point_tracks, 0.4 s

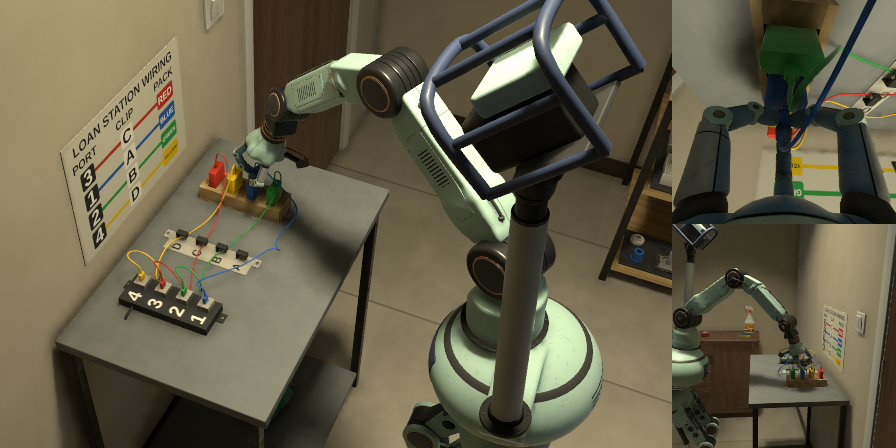R -196 -114 2003, -39 55 74, -70 35 -63, 6, tips 0 -13 132, 10 9 131, -6 3 128. Base. Camera 1435, 5 -71 -70
0: (267.3, 141.5, 1.915)
1: (254.2, 171.8, 2.012)
2: (245.8, 175.3, 1.995)
3: (0.000, -0.013, 0.132)
4: (0.010, 0.009, 0.131)
5: (-0.006, 0.003, 0.128)
base: (0.000, 0.000, 0.000)

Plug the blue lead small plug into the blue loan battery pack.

0: (264.6, 142.2, 1.916)
1: (253.0, 173.6, 2.012)
2: (246.8, 176.9, 2.000)
3: (0.000, -0.003, 0.126)
4: (-0.001, -0.001, 0.122)
5: (0.000, 0.000, 0.124)
